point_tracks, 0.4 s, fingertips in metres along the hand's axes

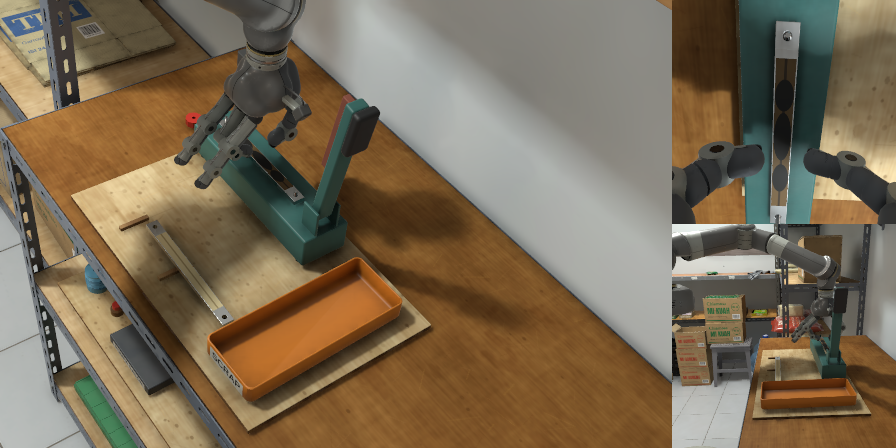R -122 -122 1469, -11 69 72, -79 38 -48, 32, tips 0 -29 158, 30 125 156, 0 27 160, -30 125 157. Base. Camera 1086, 11 -69 -72
0: (263.1, 88.0, 1.383)
1: (272.3, 141.9, 1.482)
2: (245.4, 152.8, 1.457)
3 thumb: (0.000, -0.029, 0.158)
4 index: (0.030, 0.125, 0.156)
5 middle: (0.000, 0.027, 0.160)
6 ring: (-0.030, 0.125, 0.157)
base: (0.000, 0.000, 0.000)

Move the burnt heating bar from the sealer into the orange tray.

0: (261.1, 102.4, 1.404)
1: (270.7, 154.4, 1.503)
2: (243.7, 165.6, 1.478)
4 index: (0.030, 0.125, 0.157)
base: (0.000, 0.000, -0.001)
